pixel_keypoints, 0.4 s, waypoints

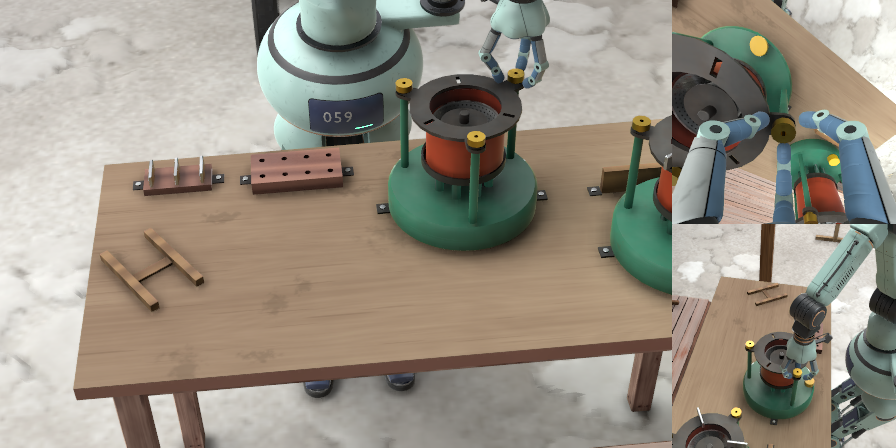R 305 -255 1881, 4 75 66, 99 -11 6, 40, tips 0 -28 147, 25 14 146, -24 14 146. Base. Camera 1289, -5 -75 -66

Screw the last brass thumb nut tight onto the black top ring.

R682181500669288491687261510i500500500m500500500 B500500500
